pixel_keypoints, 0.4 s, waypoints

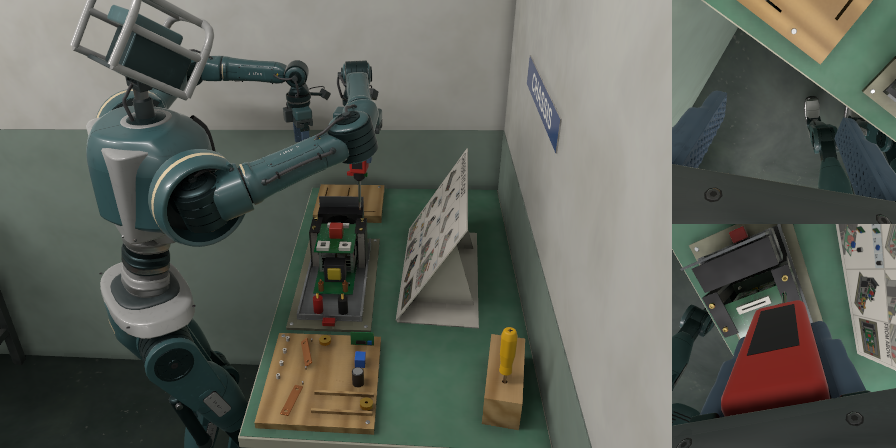R 56 -166 1634, 4 85 52, 97 9 -22, 42. L -98 -232 1924, 5 86 51, 29 48 -83, 84. Base. Camera 995, -4 -86 -51

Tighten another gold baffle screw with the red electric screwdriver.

R520332506512399506532400507 L462321499470390499461369499 B500500500
